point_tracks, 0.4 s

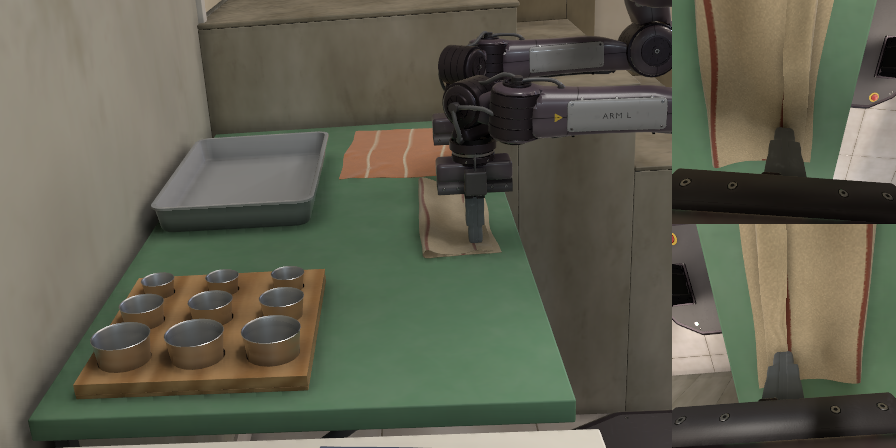R 235 -81 1661, 8 93 36, -99 6 9, 0. L 215 15 1415, 8 93 35, 99 -5 -9, 0. Base. Camera 556, -8 -93 -36
0: (462.8, 113.8, 1.618)
1: (470.5, 177.9, 1.660)
2: (459.4, 178.6, 1.662)
10: (472.2, 158.1, 1.373)
11: (480.9, 232.3, 1.414)
12: (467.8, 233.0, 1.416)
base: (0.000, 0.000, 0.000)

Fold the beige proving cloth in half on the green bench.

0: (463.8, 116.0, 1.619)
1: (471.4, 180.1, 1.661)
2: (460.3, 180.8, 1.663)
10: (473.1, 161.0, 1.374)
11: (481.5, 235.0, 1.416)
12: (468.5, 235.7, 1.417)
